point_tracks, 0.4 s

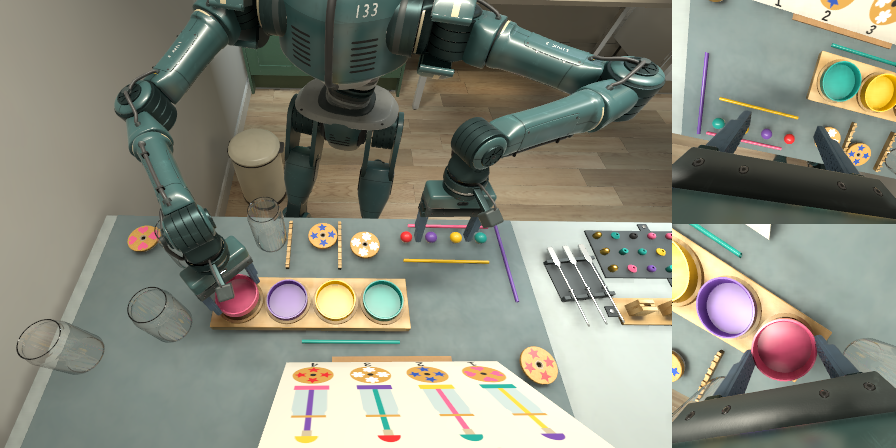R -201 137 673, 11 63 77, -71 59 -38, 81. L 210 20 657, -1 67 74, -100 1 -3, 88. Base. Camera 726, 2 -53 -84
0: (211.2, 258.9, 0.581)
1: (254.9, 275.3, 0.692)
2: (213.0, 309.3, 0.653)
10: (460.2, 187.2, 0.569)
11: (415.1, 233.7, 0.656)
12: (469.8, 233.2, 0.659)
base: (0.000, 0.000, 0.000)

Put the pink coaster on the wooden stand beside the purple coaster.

0: (212.7, 261.1, 0.589)
1: (253.7, 278.7, 0.699)
2: (216.5, 309.0, 0.663)
10: (460.1, 186.9, 0.569)
11: (415.0, 233.5, 0.656)
12: (469.7, 233.0, 0.659)
